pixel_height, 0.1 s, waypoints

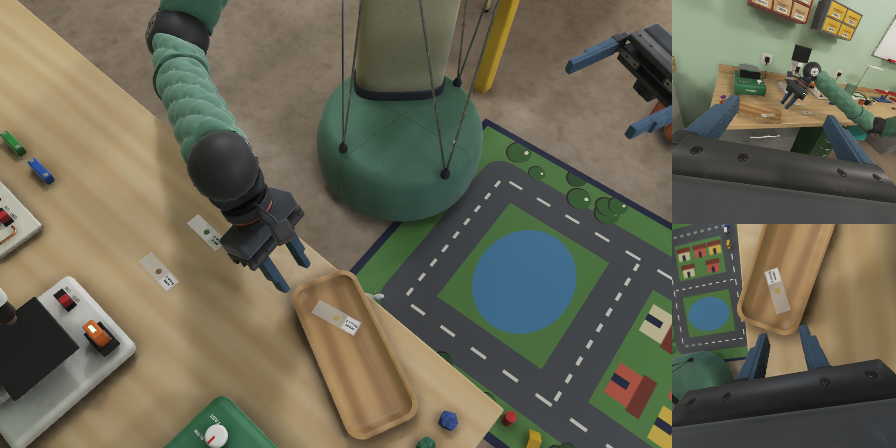R -60 777 384, 37 89 -27, -58 0 -81, 39. L 351 557 529, -89 7 -45, -45 -3 89, 110. Camera 845, 1 86 51, 100 -1 0

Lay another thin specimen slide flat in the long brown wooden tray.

R241239067501504500500 L604095287500500500500
